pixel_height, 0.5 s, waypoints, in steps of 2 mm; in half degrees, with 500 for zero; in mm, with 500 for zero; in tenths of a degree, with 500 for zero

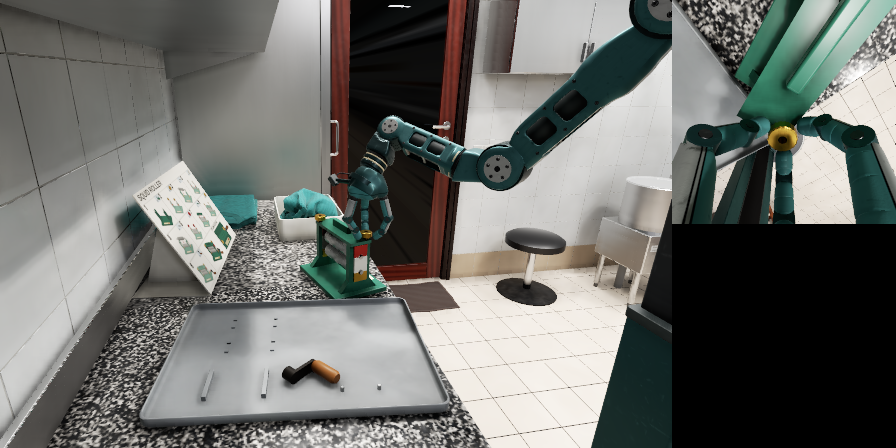R 76 352 942, 1 100 0, 84 -1 54, 32, tips 0 -25 152, 21 12 152, -21 12 151. Base. Camera 1358, 0 33 94, 100 -1 0

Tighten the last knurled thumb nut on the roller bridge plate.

R365231503499411500505t500499500i502502501m498501501 B500500500
